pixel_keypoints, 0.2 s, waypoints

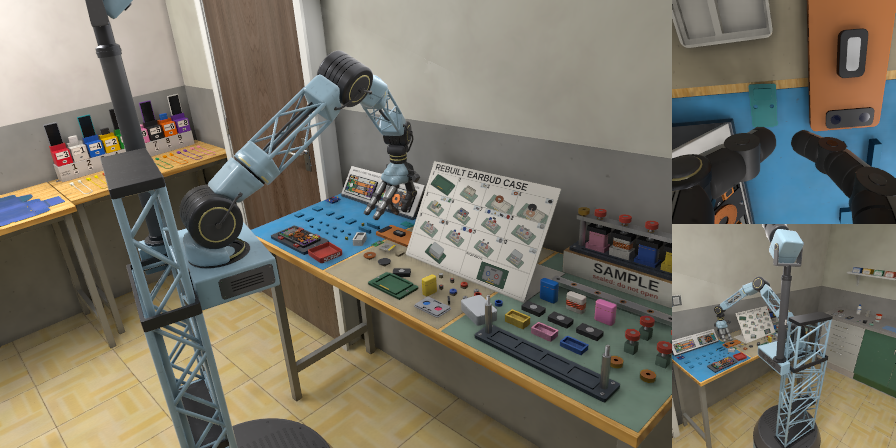R 231 -58 1978, 8 91 41, -85 28 -45, 13, tips 0 -19 176, 30 125 157, 0 17 178, -30 122 159. Camera 851, -12 -91 -41

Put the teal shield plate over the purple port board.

R566436506570481505565483507t500500500i500500500m500500500r500502498
